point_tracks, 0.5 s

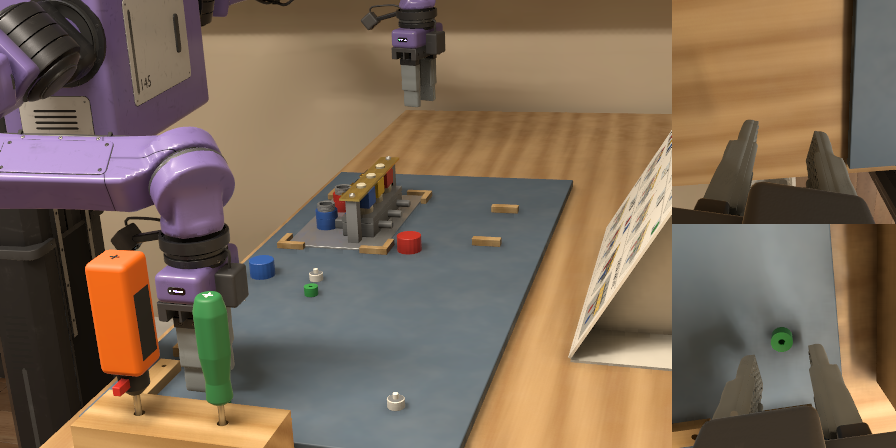R -130 149 1106, 7 94 34, -32 34 -88, 38. L 146 -222 1873, 6 94 33, -58 31 -76, 40. Base. Camera 558, -7 -94 -34
0: (196.0, 259.4, 1.065)
1: (220.7, 354.6, 1.131)
2: (196.7, 380.7, 1.080)
10: (416.3, 26.6, 1.833)
11: (410.0, 99.3, 1.851)
12: (427.7, 91.9, 1.896)
base: (0.000, 0.000, 0.000)

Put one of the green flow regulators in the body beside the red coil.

0: (207.2, 282.4, 1.070)
1: (231.3, 375.9, 1.136)
2: (207.9, 402.9, 1.085)
10: (416.5, 26.7, 1.833)
11: (410.1, 99.3, 1.850)
12: (427.8, 91.9, 1.896)
